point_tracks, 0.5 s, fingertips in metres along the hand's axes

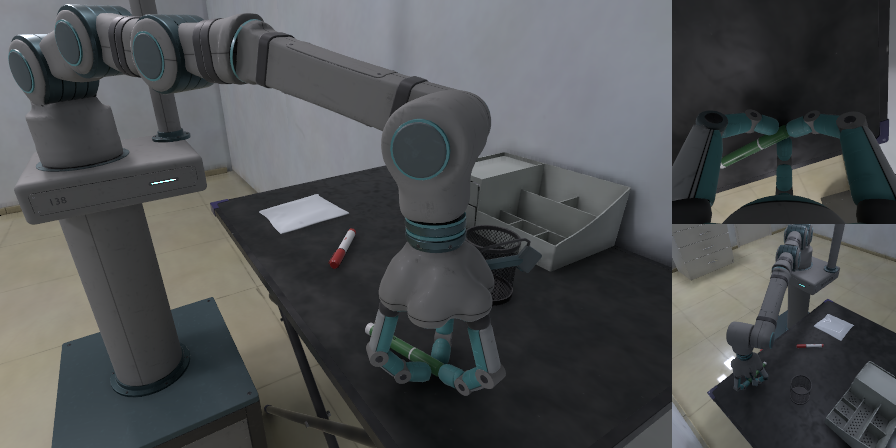R 121 181 484, 11 91 39, -38 40 -83, 15, tips 0 -19 160, 13 7 158, -15 10 160. Camera 1129, -4 -90 -43
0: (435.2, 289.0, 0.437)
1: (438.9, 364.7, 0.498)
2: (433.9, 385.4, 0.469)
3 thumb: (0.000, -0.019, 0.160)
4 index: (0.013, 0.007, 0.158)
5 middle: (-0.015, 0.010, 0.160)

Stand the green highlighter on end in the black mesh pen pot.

0: (424.3, 227.4, 0.414)
1: (442.0, 320.9, 0.461)
2: (439.6, 331.8, 0.444)
3 thumb: (0.000, -0.016, 0.158)
4 index: (0.012, 0.007, 0.158)
5 middle: (-0.013, 0.007, 0.158)
